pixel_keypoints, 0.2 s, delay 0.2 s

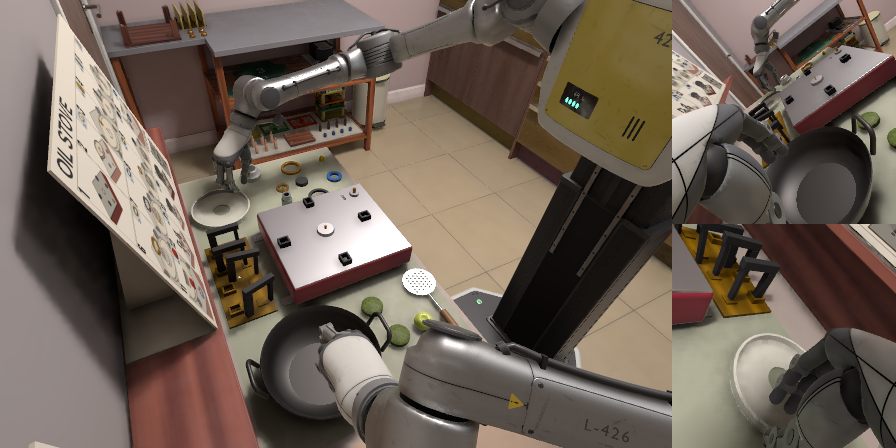R -255 -107 1048, -1 72 69, -56 57 -60, 21, tips 15 32 134, 26 70 136, 6 69 136, -11 44 72. L 21 218 554, -10 58 81, 42 76 -49, 90, tips 10 1 135, 26 -104 136, 6 -106 135, -11 -43 72. Base. Camera 699, 1 -72 -69

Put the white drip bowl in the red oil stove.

R397394520410443520397458516t500500500i500500500m500500500r500500500 L527692500528779511500690490t502490499i500517500m500518500r500500500 B500500500
